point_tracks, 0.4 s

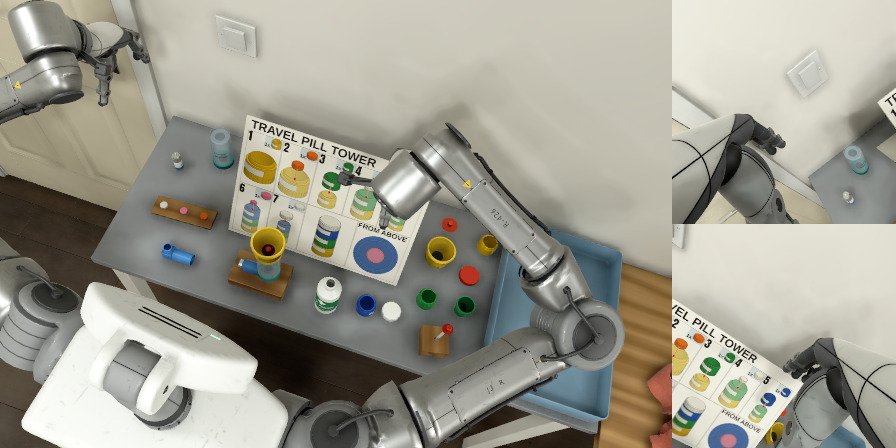R 100 -55 1021, -9 45 89, 36 -82 45, 104, tips 9 -10 133, 25 112 135, 7 113 135, -11 113 131. L -402 -277 1065, -9 45 89, -36 82 -45, 104, tips 9 10 133, 26 -112 135, 6 -113 135, -11 -44 74. Camera 2070, 9 -44 -89
0: (403.7, 156.1, 0.915)
1: (379.1, 220.4, 0.993)
2: (400.9, 166.4, 1.049)
3: (0.009, -0.010, 0.133)
4: (0.025, 0.112, 0.135)
5: (0.007, 0.113, 0.135)
6: (-0.011, 0.113, 0.131)
10: (105.9, 29.0, 0.958)
11: (105.1, 100.2, 1.037)
12: (139.9, 54.5, 1.092)
13: (0.009, 0.010, 0.133)
14: (0.026, -0.112, 0.135)
15: (0.006, -0.113, 0.135)
16: (-0.011, -0.044, 0.074)

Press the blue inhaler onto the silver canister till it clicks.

0: (403.7, 156.1, 0.914)
1: (379.1, 220.3, 0.993)
2: (400.9, 166.3, 1.049)
10: (117.0, 43.1, 0.974)
11: (112.1, 107.0, 1.058)
12: (148.7, 69.2, 1.105)
13: (0.010, 0.000, 0.134)
14: (0.026, -0.104, 0.136)
15: (0.006, -0.104, 0.135)
16: (-0.011, -0.043, 0.071)
